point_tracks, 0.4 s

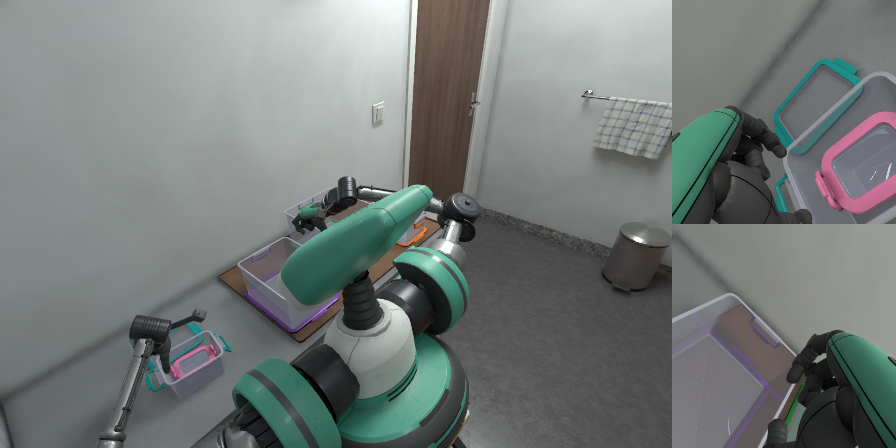R -79 41 1113, -6 80 59, -86 -34 38, 22, tips 17 21 107, 17 73 108, 6 43 74, -10 41 66, -21 40 60. L -437 341 922, -5 88 47, 58 41 -71, 35, tips 15 -12 124, 15 -81 126, 6 -44 74, -10 -40 66, -21 -39 60. Base. Camera 866, -6 -84 -54
0: (309.9, 203.8, 1.042)
1: (314.8, 239.1, 1.105)
2: (303.4, 234.2, 1.121)
3: (0.017, 0.021, 0.107)
4: (0.017, 0.073, 0.108)
5: (0.006, 0.043, 0.074)
6: (-0.010, 0.041, 0.066)
7: (-0.021, 0.040, 0.060)
10: (153.0, 322.4, 0.865)
11: (164.7, 365.6, 0.902)
12: (159.4, 350.9, 0.941)
13: (0.015, -0.012, 0.124)
14: (0.015, -0.081, 0.126)
15: (0.006, -0.044, 0.074)
16: (-0.010, -0.040, 0.066)
17: (-0.021, -0.039, 0.060)
base: (0.000, 0.000, 0.000)

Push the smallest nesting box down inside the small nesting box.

0: (318.0, 201.1, 1.043)
1: (322.5, 236.6, 1.105)
2: (311.5, 231.3, 1.123)
3: (0.017, 0.021, 0.106)
4: (0.017, 0.072, 0.108)
6: (-0.010, 0.041, 0.065)
10: (153.6, 325.4, 0.863)
11: (165.6, 368.8, 0.899)
12: (159.1, 354.4, 0.938)
14: (0.015, -0.081, 0.125)
15: (0.006, -0.044, 0.073)
16: (-0.010, -0.040, 0.065)
